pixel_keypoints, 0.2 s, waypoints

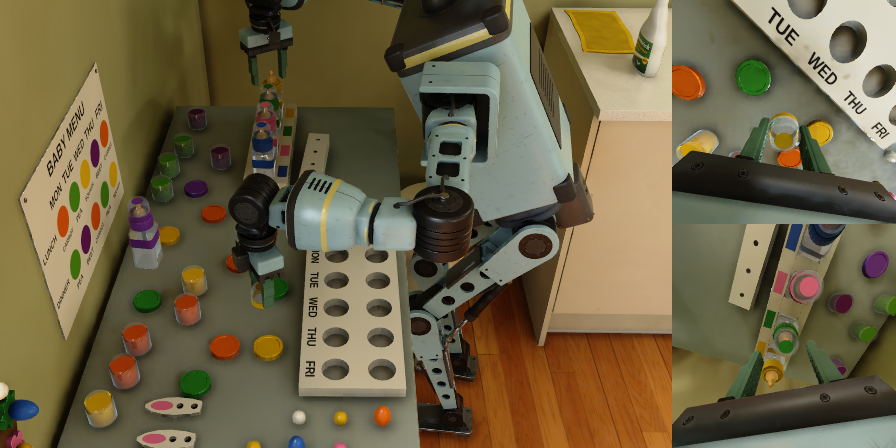R -156 -343 1792, 0 77 63, -86 32 -40, 60. L -134 124 1405, 0 78 62, 46 55 -70, 40. Base. Camera 1050, 0 -78 -63

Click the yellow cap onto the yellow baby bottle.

R436188503455253503423267502 L421490497431579500421555494
